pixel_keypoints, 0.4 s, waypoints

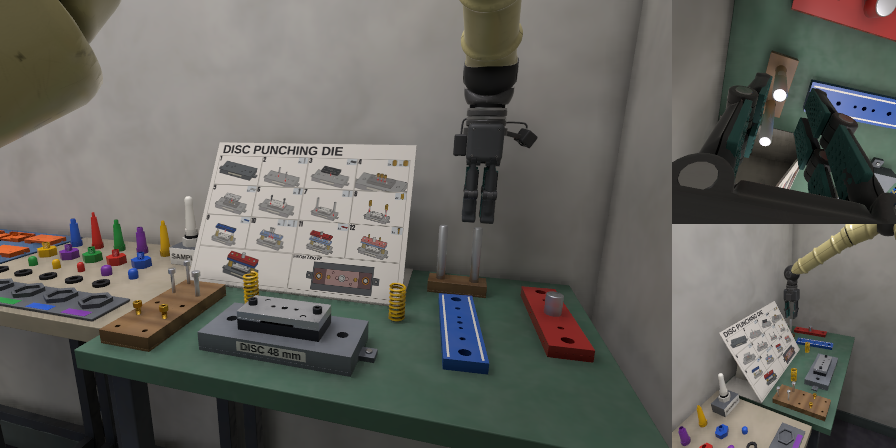R 250 -25 733, -1 97 24, -28 23 -93, 34. Base. Camera 1114, 0 -97 -24

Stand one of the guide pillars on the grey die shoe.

R645420522638513522639526523 B500500500
